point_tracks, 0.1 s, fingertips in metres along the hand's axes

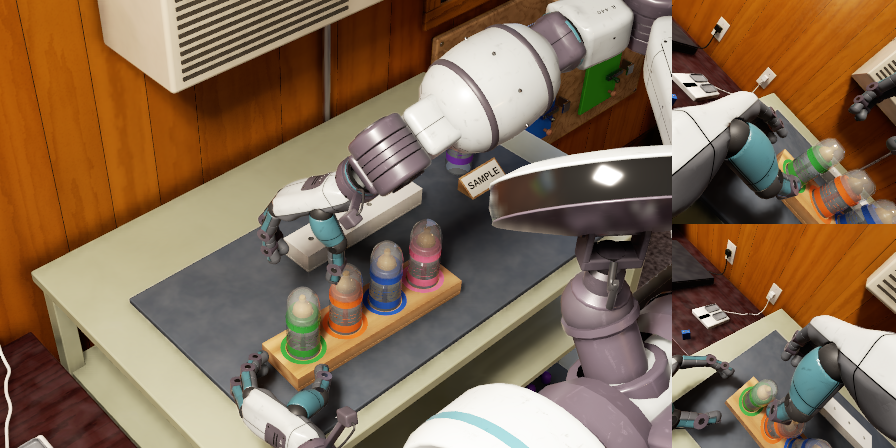R -46 53 1517, -2 76 65, -87 -33 37, 74, tips 21 10 153, 30 105 155, 6 105 155. L -68 214 1547, 18 -46 87, 98 13 -14, 69, tips 21 -13 153, 30 -102 155, 6 -103 155. Base. Camera 1269, 1 -76 -66
0: (302.9, 195.3, 1.439)
1: (331.4, 271.2, 1.499)
2: (275.7, 248.7, 1.534)
3 thumb: (0.021, 0.010, 0.153)
4 index: (0.030, 0.105, 0.155)
5 middle: (0.006, 0.105, 0.155)
10: (269.8, 418.7, 1.443)
11: (318.7, 372.7, 1.541)
12: (259.6, 363.9, 1.553)
13 thumb: (0.021, -0.013, 0.153)
14 index: (0.030, -0.102, 0.155)
15 middle: (0.006, -0.103, 0.155)
base: (0.000, 0.000, 0.000)

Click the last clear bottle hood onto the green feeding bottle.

0: (314.8, 192.4, 1.407)
1: (343.8, 270.0, 1.468)
2: (286.4, 247.3, 1.503)
3 thumb: (0.021, 0.011, 0.153)
4 index: (0.029, 0.105, 0.155)
10: (270.1, 418.6, 1.443)
11: (319.0, 372.6, 1.541)
12: (259.8, 363.9, 1.554)
13 thumb: (0.022, -0.013, 0.153)
14 index: (0.030, -0.103, 0.155)
